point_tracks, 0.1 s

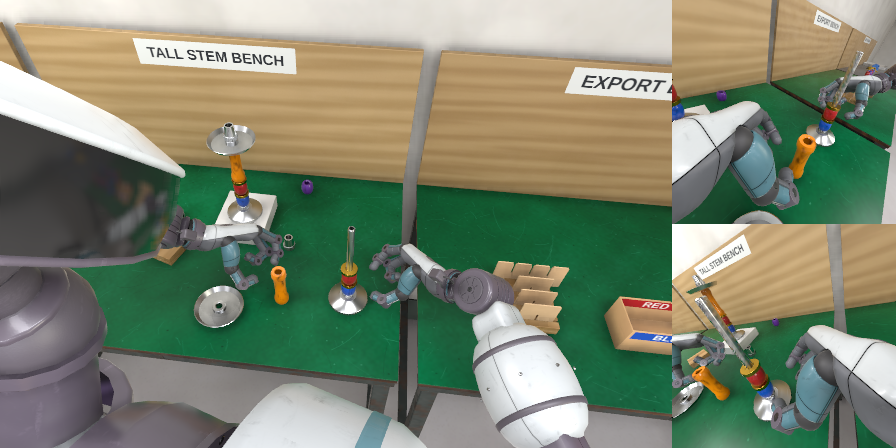R 84 126 974, -77 43 47, 2 -72 69, 37, tips 22 18 143, 22 98 144, 9 54 93. L -156 111 992, 50 81 30, -61 57 -55, 28, tips 24 -25 133, 25 -92 135, 9 -54 93. Base. Camera 865, 1 -69 -73
0: (420.5, 259.1, 0.918)
1: (373.8, 291.1, 0.954)
2: (372.8, 269.8, 0.994)
3: (0.022, 0.018, 0.143)
4: (0.022, 0.098, 0.144)
5: (0.009, 0.054, 0.093)
10: (234.6, 229.5, 0.956)
11: (257.7, 279.8, 0.978)
12: (272.6, 266.1, 1.005)
13: (0.024, -0.025, 0.133)
14: (0.025, -0.092, 0.135)
15: (0.009, -0.054, 0.093)
base: (0.000, 0.000, 0.000)

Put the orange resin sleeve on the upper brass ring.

0: (420.6, 259.0, 0.917)
1: (373.8, 291.1, 0.954)
2: (372.9, 269.7, 0.994)
5: (0.009, 0.054, 0.092)
10: (242.0, 236.8, 0.954)
11: (265.0, 287.1, 0.977)
12: (279.8, 273.0, 1.003)
